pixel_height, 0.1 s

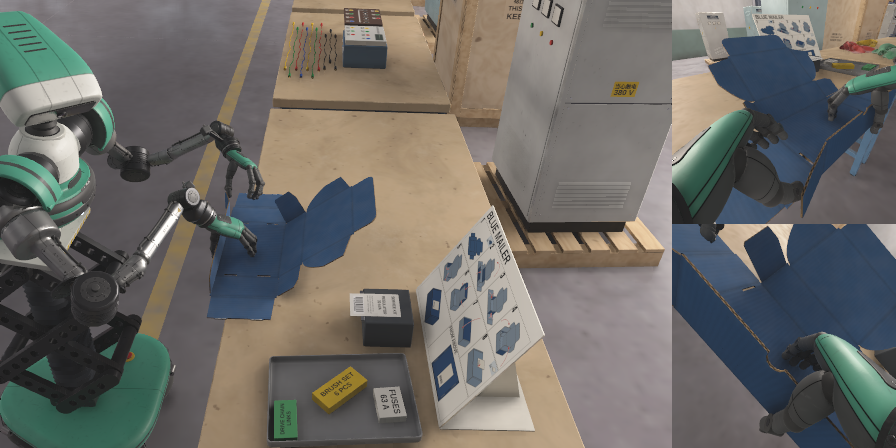R -245 996 1313, 3 100 1, 96 -3 29, 79, tips 15 -1 125, 21 95 126, 4 92 125, -13 95 122, -28 95 107. L -251 948 1529, -8 77 -64, -90 22 38, 61, tips 15 -12 125, 21 -86 125, 4 -90 125, -13 -89 121, -27 -89 109. Base. Camera 1012, 2 56 83, 100 -4 0

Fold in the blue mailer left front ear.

R232256000499501505494t500505501i500497500m500498500r500493500l500495502 L235190062478481512498t500506500i500499500m500503500r500502500l500499499 B500500500
